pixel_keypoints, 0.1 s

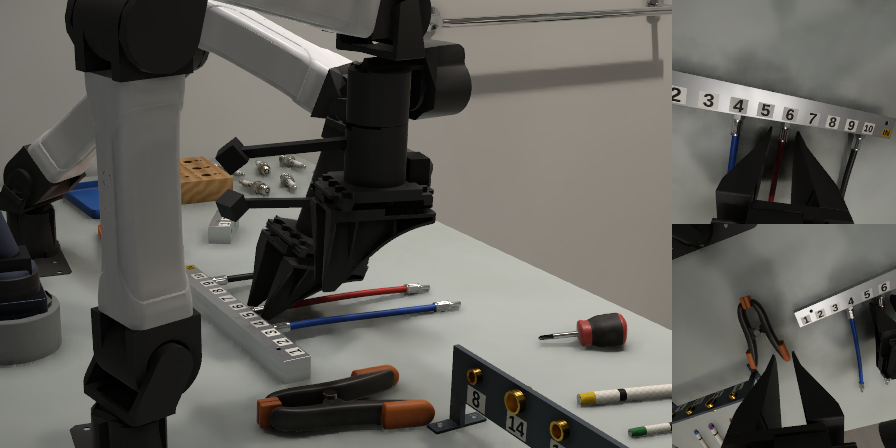R -10 48 1045, -4 96 29, -30 -29 91, 21. L -82 88 1234, -32 91 26, -49 -39 78, 30. Camera 1278, 2 -95 -30

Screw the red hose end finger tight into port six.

R493389500495587498481564502 L458474501
